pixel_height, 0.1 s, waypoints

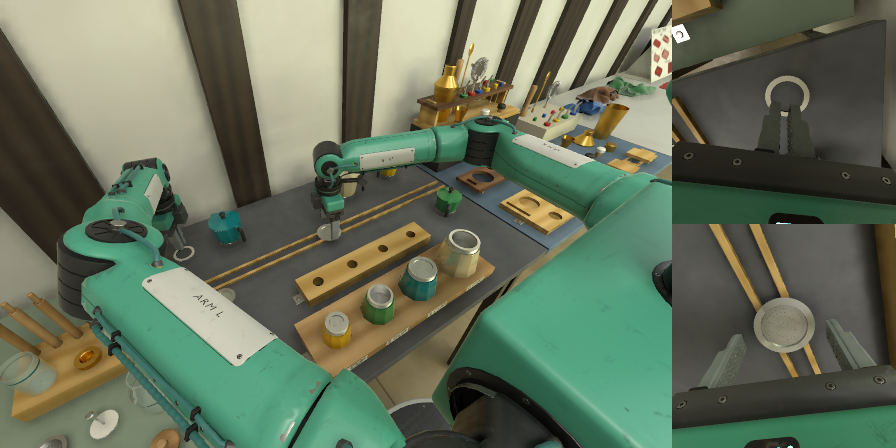R -20 578 630, 0 100 0, 34 0 -94, 86. L -415 574 551, 0 100 -2, -12 2 99, 8. Base. Camera 619, 0 68 74, 100 0 0

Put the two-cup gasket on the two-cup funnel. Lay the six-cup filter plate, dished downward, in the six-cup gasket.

R328223041501498500500 L180244033500499500501 B500500500
